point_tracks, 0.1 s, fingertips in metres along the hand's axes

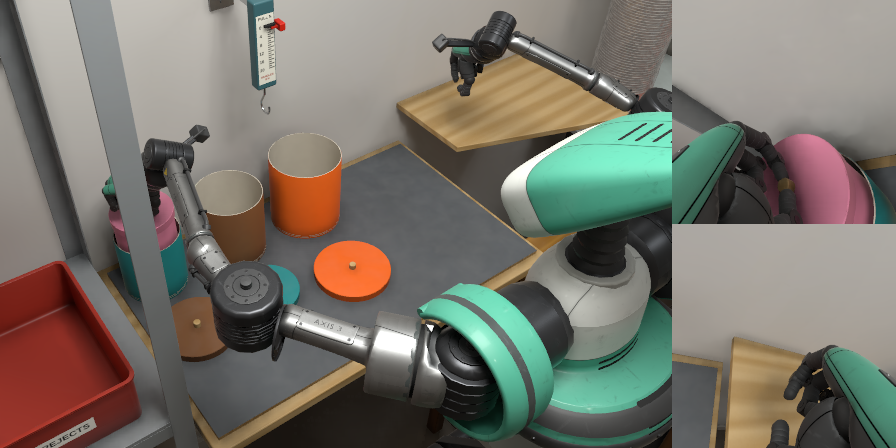R 263 -292 1565, -3 69 72, -15 -71 68, 11, tips 17 29 106, 18 66 108, 6 43 74, -10 40 66, -22 39 60. L -364 -22 1346, -7 71 70, 86 41 -32, 2, tips 19 -34 107, 20 -58 108, 7 -45 62, -10 -43 56, -22 -42 51. Base. Camera 1111, 3 -73 -68
0: (466.6, 37.8, 1.479)
1: (459.5, 91.1, 1.555)
2: (455.6, 82.6, 1.576)
3 thumb: (0.017, 0.029, 0.106)
4 index: (0.018, 0.066, 0.108)
5 middle: (0.006, 0.043, 0.074)
6 ring: (-0.010, 0.040, 0.066)
7 little: (-0.022, 0.039, 0.060)
10: (129.9, 161.3, 1.262)
11: (142.6, 213.7, 1.343)
12: (133.3, 208.9, 1.350)
13 thumb: (0.019, -0.034, 0.107)
14 index: (0.020, -0.058, 0.108)
15 middle: (0.007, -0.045, 0.062)
16 ring: (-0.010, -0.043, 0.056)
17 little: (-0.022, -0.042, 0.051)
base: (0.000, 0.000, 0.000)

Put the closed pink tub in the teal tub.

0: (466.9, 37.4, 1.478)
1: (459.7, 90.7, 1.554)
2: (455.9, 82.3, 1.575)
3 thumb: (0.018, 0.029, 0.106)
5 middle: (0.006, 0.044, 0.074)
7 little: (-0.021, 0.039, 0.059)
10: (133.1, 174.7, 1.282)
11: (145.0, 225.1, 1.363)
12: (136.7, 220.8, 1.369)
13 thumb: (0.020, -0.045, 0.101)
14 index: (0.021, -0.047, 0.101)
16 ring: (-0.011, -0.043, 0.056)
17 little: (-0.021, -0.041, 0.051)
